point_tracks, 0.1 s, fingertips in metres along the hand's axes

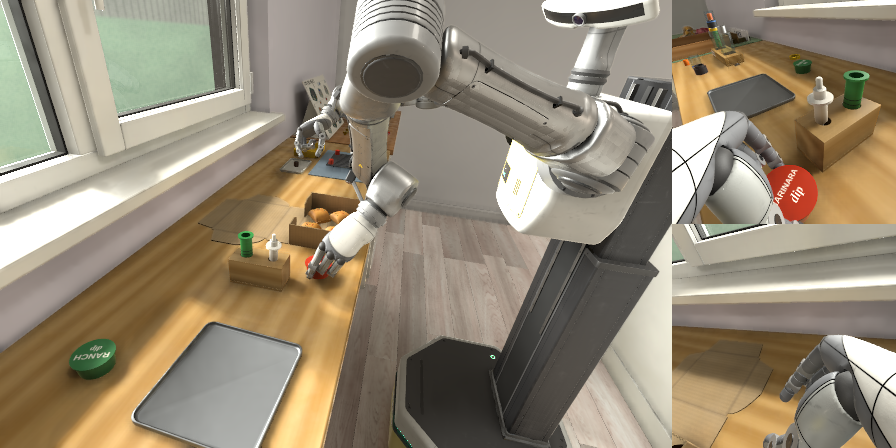R -86 -231 1114, 0 96 -27, -99 4 14, 23, tips 14 24 134, 16 78 136, 7 47 80, -11 44 71. L -38 91 730, -45 64 62, 48 -41 78, 33, tips 13 -14 134, 16 -79 135, 7 -48 72, -11 -45 64. Base. Camera 468, 7 -87 -48
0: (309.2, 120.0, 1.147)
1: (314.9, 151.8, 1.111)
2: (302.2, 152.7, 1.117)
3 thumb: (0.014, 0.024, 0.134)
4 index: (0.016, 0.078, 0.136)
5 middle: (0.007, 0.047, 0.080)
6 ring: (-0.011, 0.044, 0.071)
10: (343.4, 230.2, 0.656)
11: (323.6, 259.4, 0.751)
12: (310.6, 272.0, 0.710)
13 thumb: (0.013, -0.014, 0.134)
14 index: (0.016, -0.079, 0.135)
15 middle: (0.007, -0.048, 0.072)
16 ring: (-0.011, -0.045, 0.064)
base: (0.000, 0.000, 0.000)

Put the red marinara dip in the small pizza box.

0: (309.2, 119.9, 1.147)
1: (315.0, 151.7, 1.111)
2: (302.3, 152.7, 1.117)
3 thumb: (0.015, 0.024, 0.134)
5 middle: (0.006, 0.047, 0.080)
6 ring: (-0.011, 0.044, 0.072)
10: (344.5, 213.6, 0.648)
11: (323.5, 246.7, 0.738)
12: (313.5, 254.8, 0.709)
13 thumb: (0.012, -0.020, 0.134)
14 index: (0.016, -0.073, 0.135)
16 ring: (-0.011, -0.046, 0.064)
